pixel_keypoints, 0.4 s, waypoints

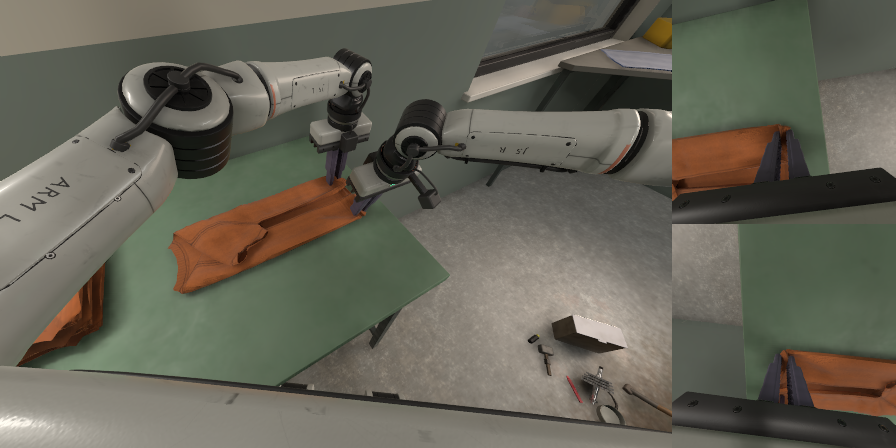R 55 -38 557, -24 35 91, -87 35 -36, 11. L -7 -122 625, -12 55 82, 87 -35 36, 11. Base. Head 5 52. Camera 1233, 0 -62 -79

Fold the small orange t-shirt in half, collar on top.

R539441505524477502516482507 L499377503498431501490435506 B500500500 E499500
